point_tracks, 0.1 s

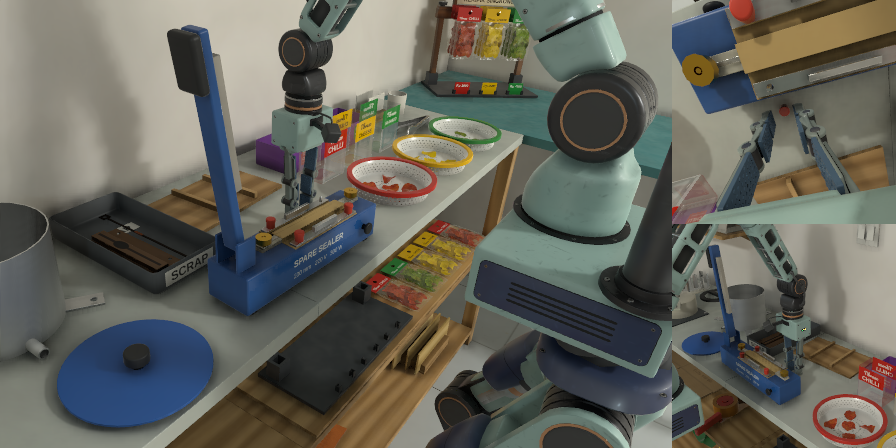R -68 -36 1027, -7 87 49, -60 35 -72, 28. Base. Camera 1307, 7 -87 -49
0: (300.7, 142.3, 0.969)
1: (306.3, 199.3, 1.045)
2: (289.2, 207.9, 1.010)
base: (0.000, 0.000, 0.000)

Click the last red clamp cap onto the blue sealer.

0: (300.3, 148.2, 0.974)
1: (306.0, 204.5, 1.050)
2: (289.1, 213.2, 1.015)
